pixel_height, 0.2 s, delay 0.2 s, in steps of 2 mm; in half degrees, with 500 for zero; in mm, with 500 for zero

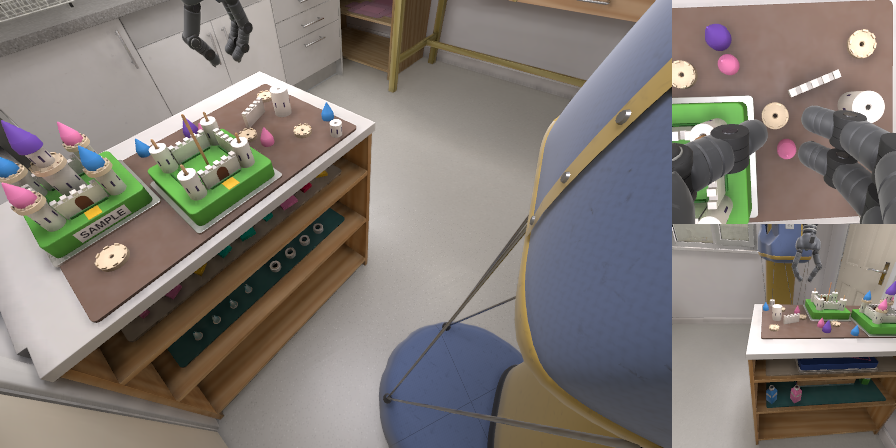R -268 280 709, -15 97 18, 75 -1 66, 25, tips 0 -24 177, 15 23 178, -15 23 178. Camera 1305, -5 79 61, 100 6 0

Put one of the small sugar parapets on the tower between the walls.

R237039505492509494499t500500500i500499500m500500500
